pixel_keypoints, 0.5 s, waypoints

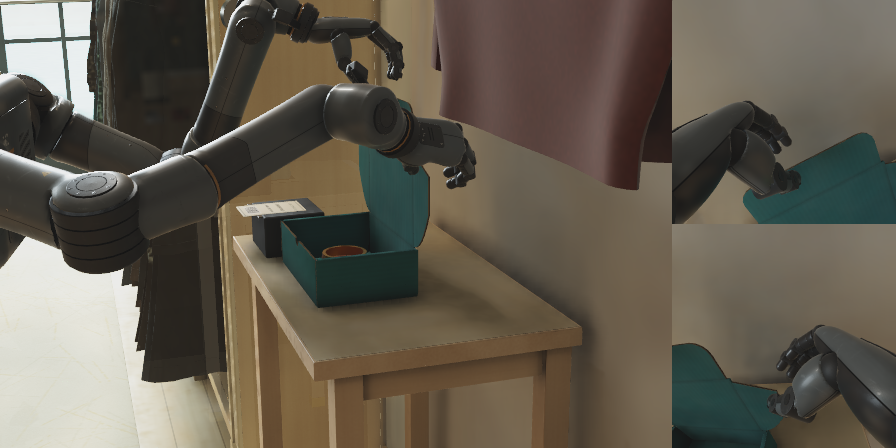R 135 -84 1397, 0 41 91, 99 -11 5, 33, tips 17 22 123, 26 71 124, 6 71 124, -15 71 121. L 71 -232 1565, 50 86 10, -86 51 -10, 35, tips 17 -21 124, 26 -73 125, 6 -72 125, -15 -73 121. Base. Camera 511, -3 -96 -26

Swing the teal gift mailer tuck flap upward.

R602348500577414500611409500t500500500i500500500m500499500r500500500 L511220500532331500564304500t500501500i500500500m500500500r500500500 B500500500
